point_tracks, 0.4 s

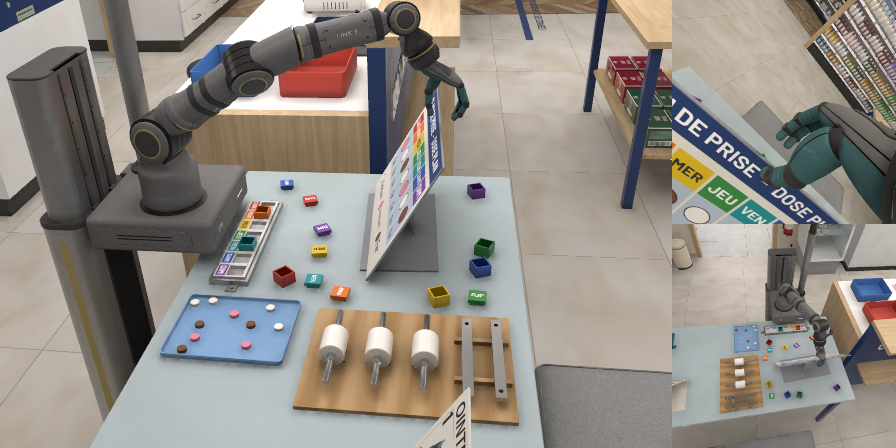R 222 -232 1446, -5 85 52, 99 12 -9, 36, tips 13 15 104, 18 64 105, 3 64 105. Base. Camera 1682, -5 -86 -51
0: (450.1, 54.9, 1.383)
1: (428.5, 109.8, 1.448)
2: (455.5, 112.7, 1.443)
3: (0.013, 0.015, 0.104)
4: (0.018, 0.064, 0.105)
5: (0.003, 0.064, 0.105)
base: (0.000, 0.000, 0.000)

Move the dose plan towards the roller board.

0: (442.8, 75.8, 1.406)
1: (424.0, 128.9, 1.471)
2: (442.7, 131.5, 1.468)
3: (0.014, 0.031, 0.101)
4: (0.017, 0.053, 0.103)
5: (0.003, 0.057, 0.104)
